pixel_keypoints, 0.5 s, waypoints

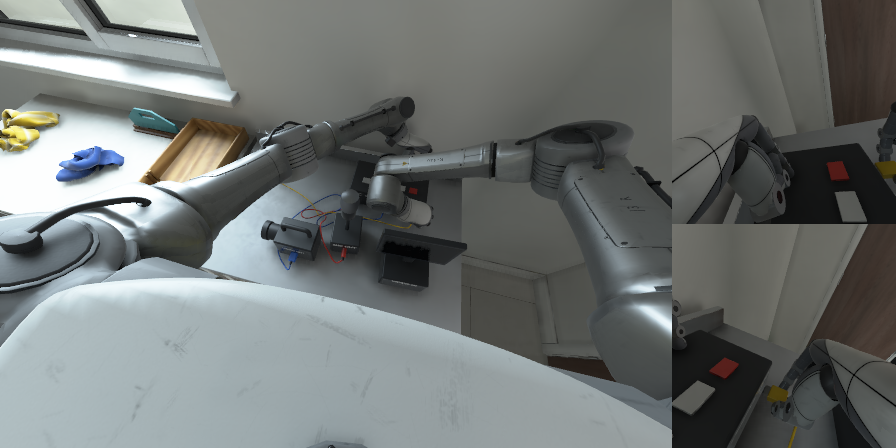R 254 -22 739, 14 21 97, 96 21 -18, 7, tips 16 34 134, 17 66 135, 7 49 67, -11 46 60. L 279 -177 777, 17 72 68, -99 14 9, 0, tips 22 -47 87, 19 -48 133, 7 -47 80, -11 -43 72. Base. Head 15 62. Camera 691, 0 -47 -88

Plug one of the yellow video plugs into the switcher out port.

R584468513573483509579485512t500516495i502486495m500500500r500500500 L580381521574429518579428519t500498501i498490503r500500501 B500500500
